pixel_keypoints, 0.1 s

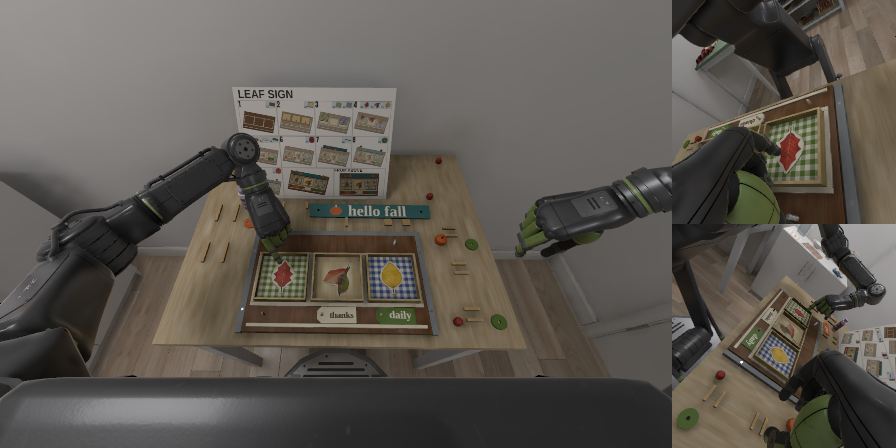R 360 50 460, 0 56 83, -100 -1 1, 18, tips 15 23 124, 16 70 126, 6 43 74, -10 40 66, -21 39 59. L -159 44 623, 1 58 81, -47 -72 52, 66, tips 15 8 124, 15 -102 125, 7 -43 74, -10 -40 66, -22 -39 59. Base. Head 0 56. Camera 1407, 0 -56 -83

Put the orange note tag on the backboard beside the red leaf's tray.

R750480500708540500683539500t500500500i500500500m500500500r500500500l501500500 L413467526424496521430532524t500500500i500500501m500500500r500500500l500500499 B500500500 E501500
